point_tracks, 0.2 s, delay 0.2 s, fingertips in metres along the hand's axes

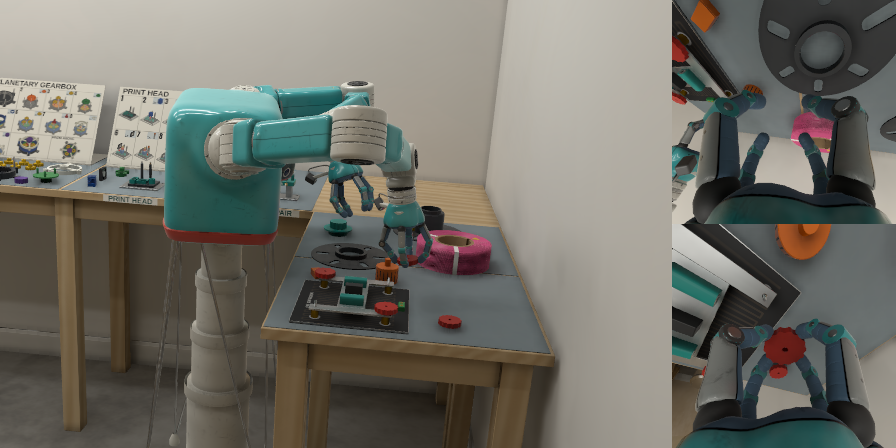R 151 73 1637, 10 96 28, 97 -3 -25, 39, tips 0 -24 122, 26 0 122, 0 28 122, -26 0 122. L 49 -35 1850, 30 95 -3, -47 18 86, 55, tips 0 34 123, 34 0 123, 0 -35 123, -35 0 123. Base. Camera 1471, 6 -96 -28
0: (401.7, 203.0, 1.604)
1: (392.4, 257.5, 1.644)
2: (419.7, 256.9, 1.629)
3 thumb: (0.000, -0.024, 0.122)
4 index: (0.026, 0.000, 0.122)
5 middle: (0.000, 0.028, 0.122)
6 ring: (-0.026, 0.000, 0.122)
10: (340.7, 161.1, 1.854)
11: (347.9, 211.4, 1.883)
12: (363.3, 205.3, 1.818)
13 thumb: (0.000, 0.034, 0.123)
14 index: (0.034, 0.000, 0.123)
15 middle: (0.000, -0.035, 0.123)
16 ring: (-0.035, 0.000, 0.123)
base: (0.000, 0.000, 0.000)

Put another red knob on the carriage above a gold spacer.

0: (391.1, 208.0, 1.635)
1: (376.9, 260.2, 1.671)
2: (397.2, 262.1, 1.667)
3 thumb: (0.000, -0.010, 0.116)
4 index: (0.003, 0.000, 0.112)
5 middle: (0.000, 0.005, 0.112)
6 ring: (-0.004, 0.000, 0.112)
10: (340.7, 161.1, 1.855)
11: (347.9, 211.5, 1.883)
12: (363.4, 205.4, 1.818)
15 middle: (0.000, -0.034, 0.123)
